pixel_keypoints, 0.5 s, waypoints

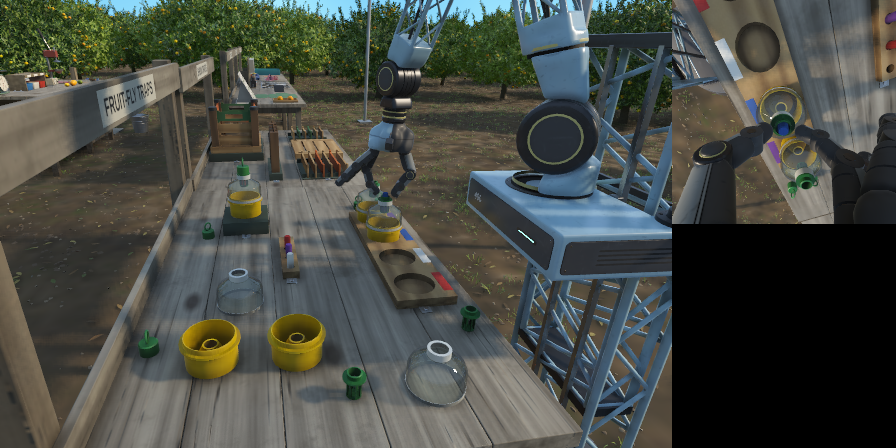R 133 -96 1147, -6 92 39, -97 -15 19, 29, tips 0 -27 176, 30 121 160, 0 25 179, -30 115 166. Base. Camera 518, 1 -92 -39

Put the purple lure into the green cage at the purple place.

R530372445533443448518440447t500500500i500503497m500500500r500509492
